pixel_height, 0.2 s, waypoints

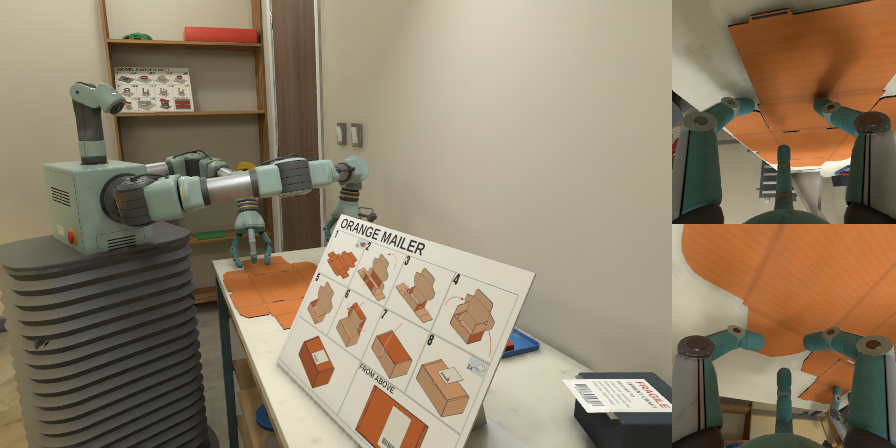R 9 402 1392, -16 98 -7, -90 -18 -40, 47, tips 0 -32 133, 27 16 133, -27 16 133. L -256 425 1357, 12 90 -41, 75 19 64, 75, tips 0 46 147, 40 -23 147, -39 -23 147. Base. Camera 451, 0 23 97, 100 2 0

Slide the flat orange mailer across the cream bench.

R343246056500500500499t500500500i500500500m500500500 L252262020499499503501t500501501i500500500m500500500 B500500500
